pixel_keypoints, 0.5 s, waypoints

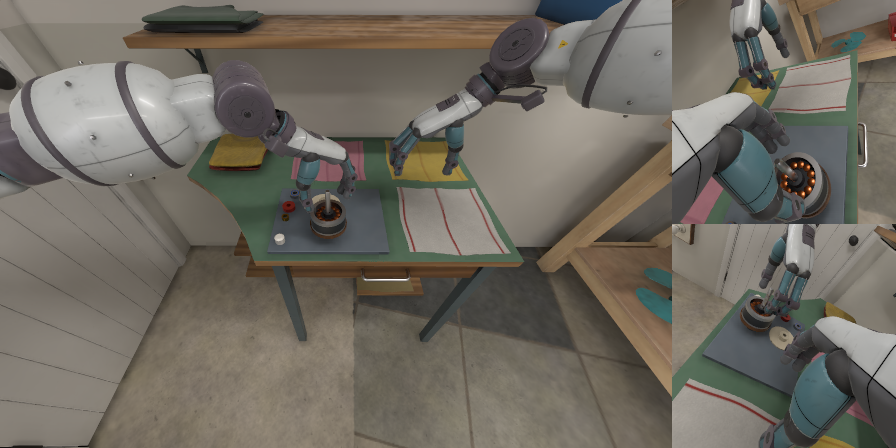R 208 -136 582, 0 68 74, -100 -6 6, 96, tips 21 -1 153, 34 116 155, 9 116 155. L -19 -61 543, 5 72 69, -82 42 -38, 71, tips 21 -12 154, 34 -104 155, 9 -104 155. Base. Head 0 48. Camera 1237, 0 -67 -74

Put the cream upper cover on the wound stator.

R600340500612416499560412500t500500500i500500500m500501500 L485334451471428469506411457t500495500i500502500m500502500 B500500500 E499500
